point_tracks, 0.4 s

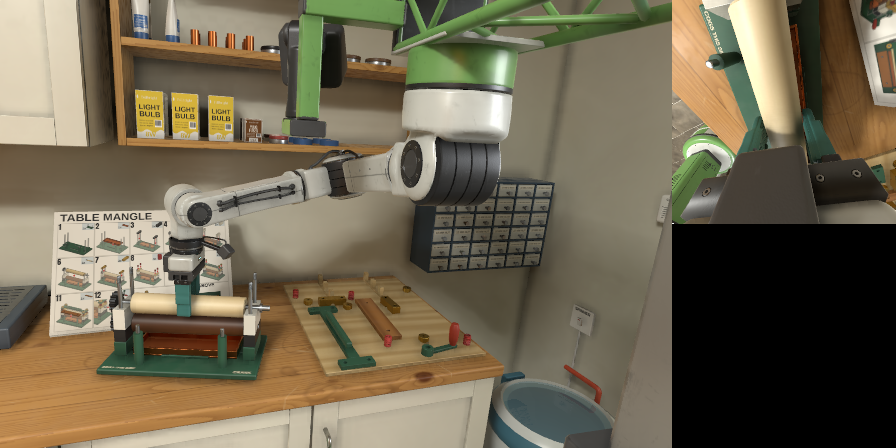R -321 175 915, -6 97 24, -3 -24 97, 47. Base. Camera 1423, 6 -97 -23
0: (186.3, 251.0, 0.887)
1: (182.4, 310.4, 0.883)
2: (192.1, 297.4, 0.948)
base: (0.000, 0.000, 0.000)

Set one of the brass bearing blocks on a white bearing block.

0: (186.1, 251.5, 0.887)
1: (181.4, 312.2, 0.877)
2: (192.8, 296.8, 0.953)
